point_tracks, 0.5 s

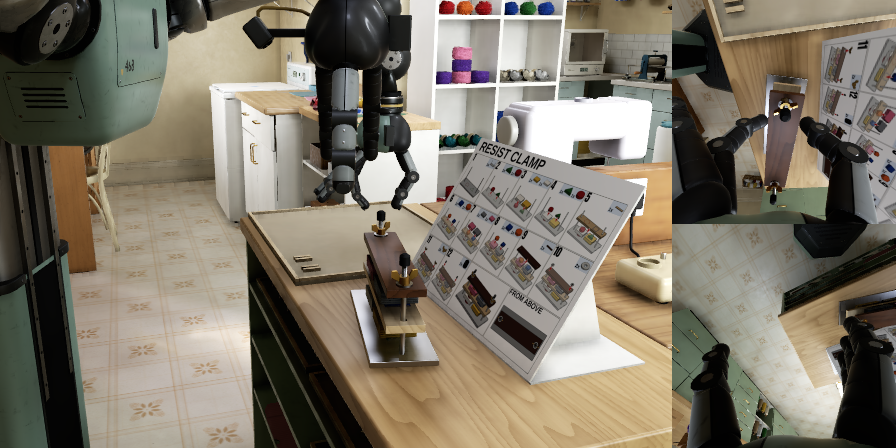R 10 -63 630, 0 96 28, 5 -28 96, 126, tips 0 -75 145, 23 74 147, 0 74 147, -23 74 147. L 76 -41 1114, -2 96 28, 99 -1 12, 37, tips 0 28 145, 23 -103 129, 0 -27 147, -23 -102 129. Base. Camera 461, 0 -96 -28
0: (346.6, 26.9, 0.596)
1: (342.5, 173.6, 0.560)
2: (348.1, 144.5, 0.700)
3: (0.000, -0.075, 0.145)
4: (0.023, 0.074, 0.147)
5: (0.000, 0.074, 0.147)
6: (-0.023, 0.074, 0.147)
10: (382.8, 128.1, 1.081)
11: (396.0, 198.7, 1.118)
12: (363.2, 198.9, 1.111)
13: (0.000, 0.028, 0.145)
14: (0.023, -0.103, 0.129)
15: (0.000, -0.027, 0.147)
16: (-0.023, -0.102, 0.129)
base: (0.000, 0.000, 0.000)

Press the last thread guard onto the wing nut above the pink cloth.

0: (345.9, 26.6, 0.596)
1: (341.8, 173.2, 0.560)
2: (347.5, 144.3, 0.700)
10: (372.4, 77.1, 1.120)
11: (397.3, 146.9, 1.160)
12: (342.1, 146.9, 1.148)
13: (0.000, 0.051, 0.145)
15: (0.000, -0.049, 0.147)
